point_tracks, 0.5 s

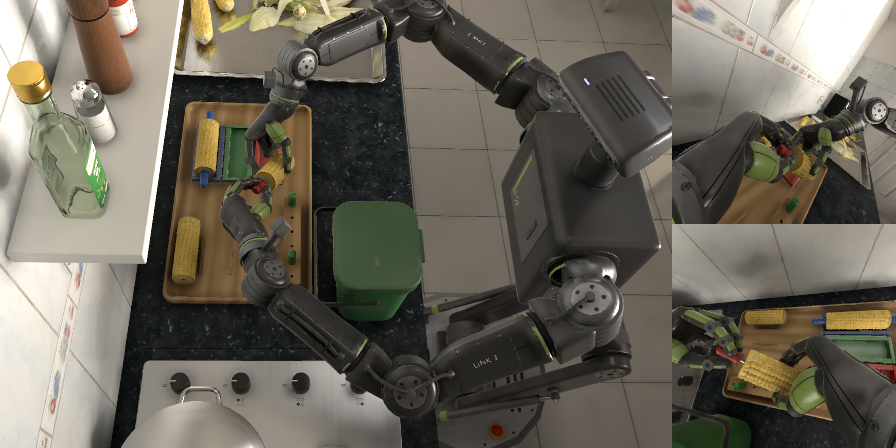R -125 -108 1312, 26 95 18, -91 17 39, 38, tips 10 21 124, 23 74 125, 6 75 126, -10 43 56, -22 42 51. L -143 -68 1231, 31 -53 79, 87 49 -1, 7, tips 17 -38 123, 23 -59 124, 6 -61 124, -10 -41 57, -22 -41 52. Base. Camera 1227, 7 -51 -86
0: (256.7, 111.4, 1.290)
1: (285.8, 166.6, 1.300)
2: (260.7, 172.5, 1.323)
3: (0.010, 0.021, 0.124)
4: (0.023, 0.074, 0.125)
5: (0.006, 0.075, 0.126)
6: (-0.010, 0.043, 0.056)
7: (-0.022, 0.042, 0.051)
10: (232.0, 220.5, 1.137)
11: (265.7, 190.5, 1.231)
12: (253.5, 183.6, 1.232)
13: (0.017, -0.038, 0.123)
14: (0.023, -0.059, 0.124)
15: (0.006, -0.061, 0.124)
16: (-0.010, -0.041, 0.057)
17: (-0.022, -0.041, 0.052)
base: (0.000, 0.000, 0.000)

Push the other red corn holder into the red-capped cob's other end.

0: (256.2, 111.5, 1.282)
1: (282.2, 167.8, 1.294)
2: (263.3, 172.3, 1.310)
3: (0.018, 0.052, 0.114)
4: (0.022, 0.057, 0.121)
5: (0.006, 0.057, 0.120)
6: (-0.010, 0.043, 0.055)
7: (-0.021, 0.041, 0.052)
10: (236.5, 216.4, 1.158)
11: (268.8, 186.8, 1.252)
12: (259.9, 181.6, 1.252)
13: (0.018, -0.060, 0.112)
14: (0.022, -0.049, 0.120)
15: (0.006, -0.049, 0.119)
16: (-0.010, -0.042, 0.056)
17: (-0.022, -0.042, 0.051)
